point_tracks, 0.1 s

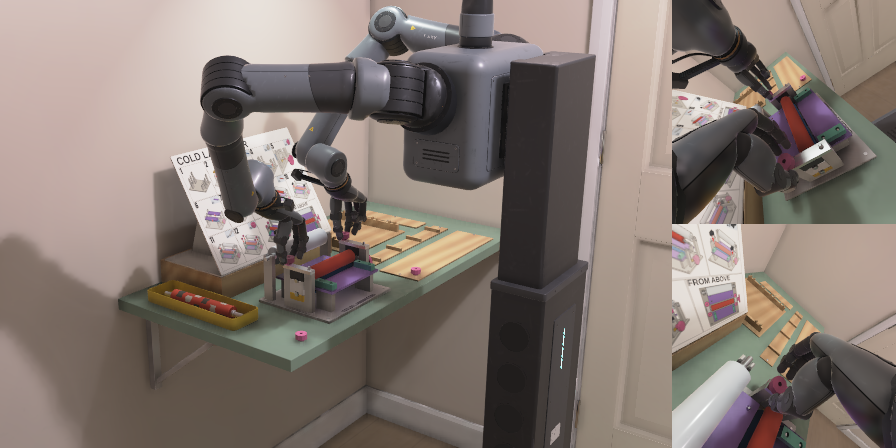R 23 16 2132, 0 95 31, 53 -26 80, 32, tips 17 22 124, 26 71 125, 6 71 125, -13 40 67. L -103 70 1970, 1 96 29, -53 25 -81, 32, tips 16 -22 124, 26 -71 125, 6 -71 124, -13 -40 67. Base. Camera 799, 0 -95 -31
0: (344.4, 181.9, 2.095)
1: (338.6, 232.6, 2.111)
2: (349.9, 226.8, 2.153)
3: (0.017, 0.022, 0.124)
4: (0.026, 0.071, 0.125)
5: (0.006, 0.071, 0.125)
6: (-0.013, 0.040, 0.067)
10: (288.2, 202.6, 1.935)
11: (282.6, 257.4, 1.949)
12: (295.9, 250.9, 1.992)
13: (0.016, -0.022, 0.124)
14: (0.026, -0.071, 0.125)
15: (0.006, -0.071, 0.124)
16: (-0.013, -0.040, 0.067)
base: (0.000, 0.000, 0.000)

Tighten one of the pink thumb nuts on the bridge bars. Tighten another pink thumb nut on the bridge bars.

0: (344.8, 182.0, 2.095)
1: (343.7, 233.1, 2.107)
2: (345.5, 226.3, 2.157)
4: (0.025, 0.070, 0.125)
6: (-0.013, 0.040, 0.066)
10: (289.1, 202.3, 1.935)
11: (288.4, 257.6, 1.946)
12: (291.6, 249.8, 1.996)
13: (0.017, -0.022, 0.123)
